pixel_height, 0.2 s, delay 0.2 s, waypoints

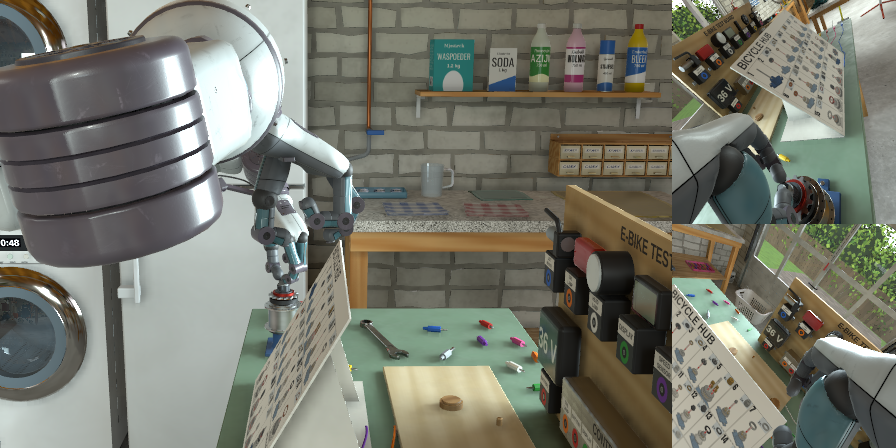R -33 234 962, 0 100 -1, 93 0 38, 25, tips 24 26 133, 25 90 135, 9 54 93. L -98 444 1527, 0 100 0, -59 0 81, 3, tips 26 -41 134, 27 -72 136, 9 -56 79. Base. Camera 584, 0 21 98, 100 -1 0

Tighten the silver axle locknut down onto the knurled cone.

R307245350500500500501t500500500i500500500m500500500 L284282137500543501498t502474485i505525483m500500500 B500500500
